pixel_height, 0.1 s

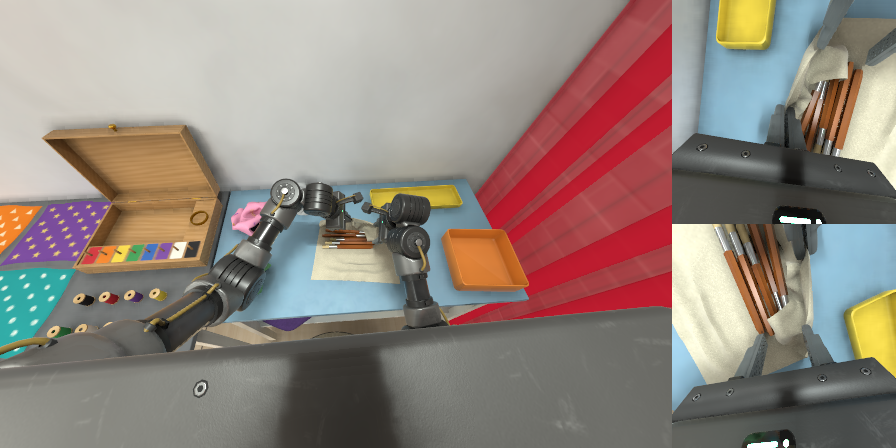R 134 631 374, -21 95 25, 12 -23 97, 50. L 38 630 431, 40 86 31, 1 34 -94, 2. Base. Head -5 57. Camera 688, 0 84 54, 100 0 0

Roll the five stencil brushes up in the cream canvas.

R372233045495502501500 L346217058500500500501 B500500500 E501500
